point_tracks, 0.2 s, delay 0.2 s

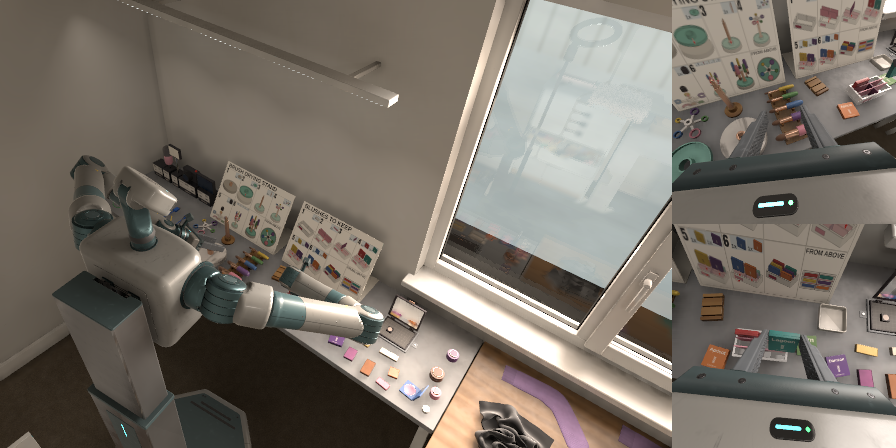R -101 275 1842, 21 33 92, 82 46 -35, 57. L -496 86 1930, 57 24 78, 64 46 -61, 60. Base. Camera 1560, 9 -75 -65
0: (301.5, 285.8, 1.732)
1: (302.0, 287.2, 1.856)
2: (317.5, 297.1, 1.829)
10: (192.6, 237.4, 1.837)
11: (220.7, 248.4, 1.906)
12: (211.4, 239.0, 1.955)
base: (0.000, 0.000, 0.000)

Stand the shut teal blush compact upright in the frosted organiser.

0: (292.3, 293.1, 1.753)
1: (299.9, 285.7, 1.876)
2: (313.4, 293.6, 1.851)
